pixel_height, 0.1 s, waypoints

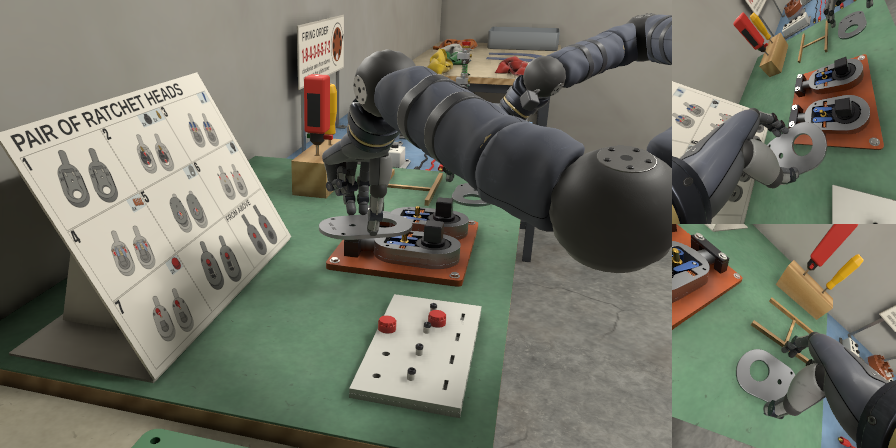R 272 383 1227, -1 100 0, -95 -1 30, 84, tips 15 -2 124, 24 96 126, 6 97 125, -10 40 66, -22 39 60. L 41 316 837, 0 100 0, 28 0 -96, 58, tips 13 -14 125, 24 -85 126, 7 -88 126, -10 -42 56, -22 -42 51. Base. Camera 422, 0 37 93, 100 0 0

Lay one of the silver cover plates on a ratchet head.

R475176038500500500499t500500500i500500500m500500500r500500500l500500500 L386206106500527500486t505467493i499515499m499518497r500500500l501501501 B500500499
